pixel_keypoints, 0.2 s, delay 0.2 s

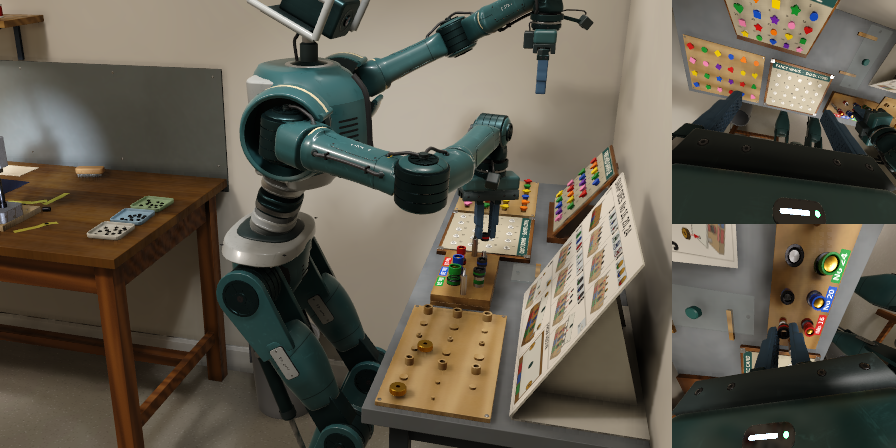R 300 16 1524, 0 94 35, -99 4 -9, 16. L 458 -314 1693, 1 93 36, -26 35 -90, 110. Base. Camera 655, -1 -93 -36

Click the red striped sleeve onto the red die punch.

R651435512654518512641520512 L707207500 B500500500
